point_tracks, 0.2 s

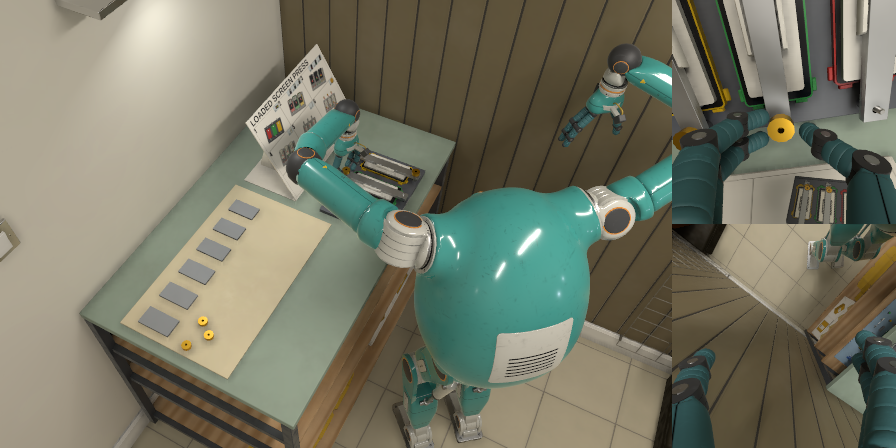R 662 -233 1594, 0 62 79, -97 18 -15, 126, tips 0 -75 146, 12 74 147, -12 74 147. L 30 -172 1914, 0 61 79, -64 60 -47, 28, tips 0 23 145, 12 -22 147, -12 -22 146. Base. Camera 2262, 0 -62 -79
0: (606.0, 97.5, 1.500)
1: (615.3, 128.9, 1.605)
2: (564.0, 138.0, 1.584)
3: (0.000, -0.075, 0.146)
4: (0.012, 0.074, 0.147)
5: (-0.012, 0.074, 0.147)
10: (345.3, 140.2, 1.819)
11: (339.8, 172.1, 1.903)
12: (349.5, 163.5, 1.925)
13: (0.000, 0.023, 0.145)
14: (0.012, -0.022, 0.147)
15: (-0.012, -0.022, 0.146)
base: (0.000, 0.000, 0.000)

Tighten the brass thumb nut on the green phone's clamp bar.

0: (606.1, 97.5, 1.500)
1: (615.4, 128.9, 1.605)
2: (564.2, 138.0, 1.584)
10: (345.3, 140.1, 1.819)
11: (339.9, 172.0, 1.903)
12: (349.6, 163.5, 1.925)
15: (-0.012, -0.021, 0.147)
